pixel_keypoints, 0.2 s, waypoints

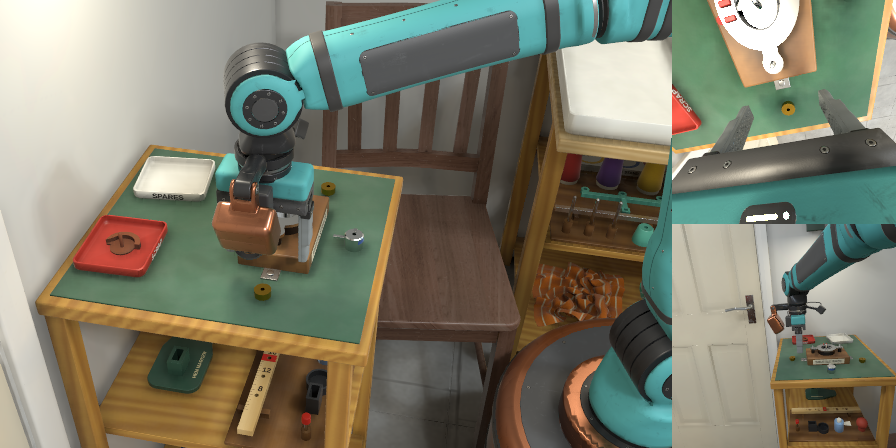R -89 28 975, -3 79 61, 98 14 -13, 85. Camera 1523, 3 -79 -61

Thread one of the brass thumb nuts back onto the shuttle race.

R423453489386559489465576489
